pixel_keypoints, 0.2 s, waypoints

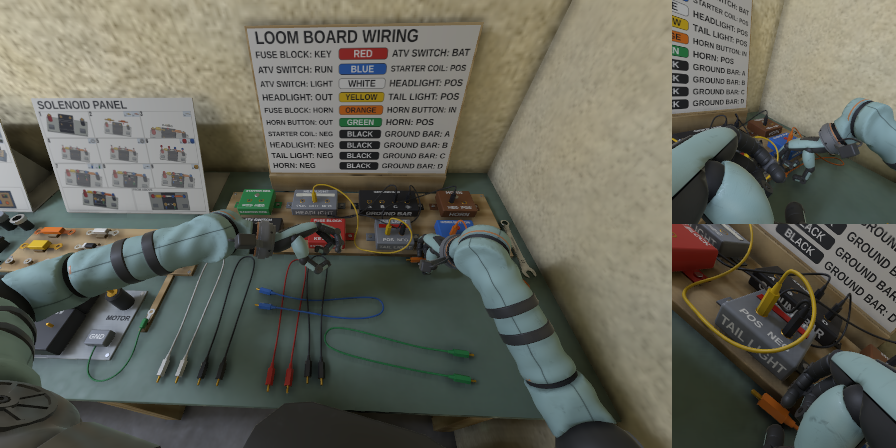R 198 90 632, -16 66 73, -1 -74 67, 10, tips 14 23 90, 15 55 92, 5 37 62. L 0 64 478, 76 65 2, -56 67 -50, 12, tips 14 -22 91, 15 -56 91, 5 -37 62. Base. Head 14 43. Camera 545, -2 -67 -74

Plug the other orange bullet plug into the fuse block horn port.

R605510503584569499580549506t500499500i500500500m500500500 L448486500493564497505540503t500500500i500500500m500500500 B500500500
